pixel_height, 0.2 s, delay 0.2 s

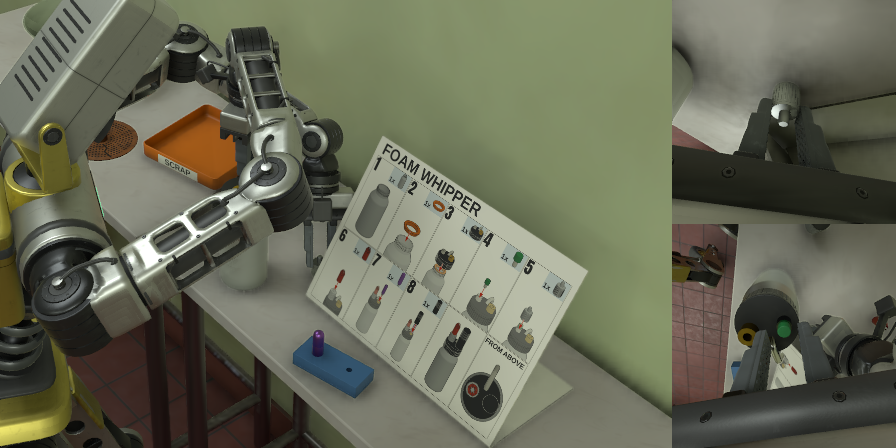R -87 1038 1465, 0 100 1, 37 0 93, 28. L 34 1230 1461, 4 91 -41, 100 0 10, 24. Base. Camera 1262, 3 62 78, 100 -5 0

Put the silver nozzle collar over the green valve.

R255140273505512511580 L319258032500500500492 B500500500
